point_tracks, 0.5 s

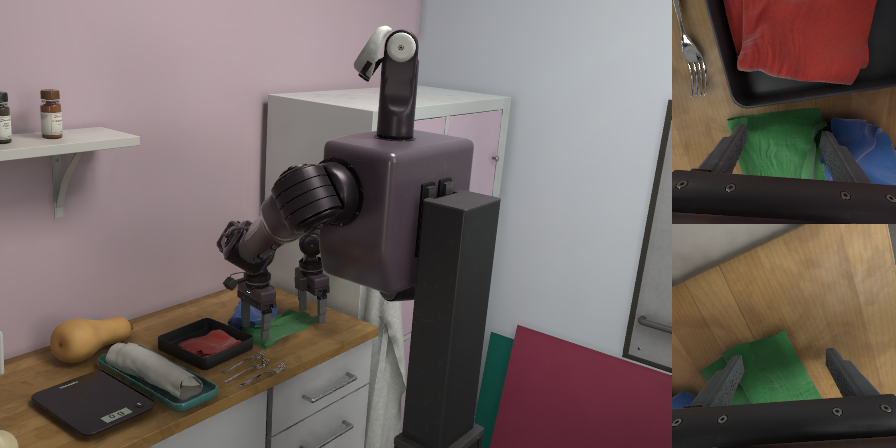R -66 245 2034, 0 95 31, 54 26 -80, 89. L -210 271 1908, -7 96 28, -64 -26 73, 79. Base. Camera 1708, 6 -96 -27
0: (310.7, 270.9, 1.997)
1: (301.1, 304.6, 2.077)
2: (321.4, 318.5, 1.990)
10: (255.9, 284.2, 1.875)
11: (243.7, 320.7, 1.945)
12: (265.0, 334.4, 1.872)
base: (0.000, 0.000, 0.000)

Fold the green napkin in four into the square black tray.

0: (310.6, 267.2, 1.993)
1: (301.1, 301.7, 2.070)
2: (321.2, 314.3, 1.990)
10: (257.2, 280.5, 1.870)
11: (245.3, 317.8, 1.936)
12: (265.8, 330.2, 1.871)
base: (0.000, 0.000, 0.001)
